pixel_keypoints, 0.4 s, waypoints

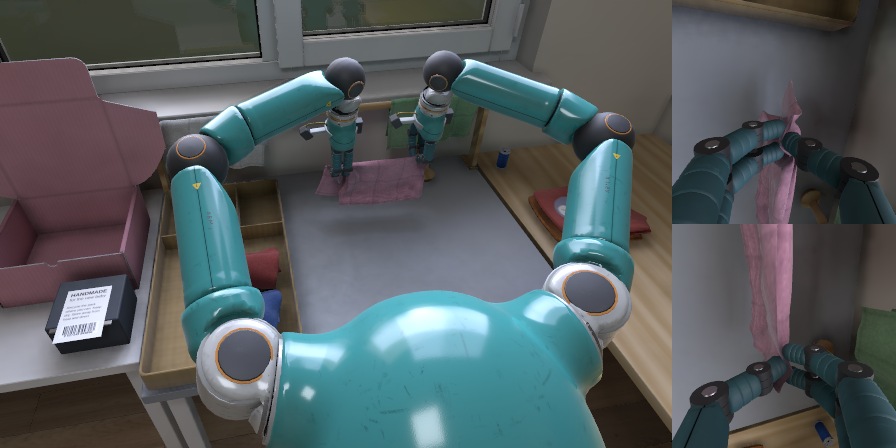R 187 -152 1041, -4 53 84, -18 -83 52, 0, tips 0 -6 142, 12 6 145, -12 6 145. L 3 -126 1012, -5 56 83, -20 -82 54, 0, tips 0 7 143, 12 -7 145, -12 -7 145. Base. Camera 721, 0 -76 -65

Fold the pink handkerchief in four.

R588340537579400536576386537t500506497i500495498m500495498 L501352538496402537497412538t500492496i500506497m500506498
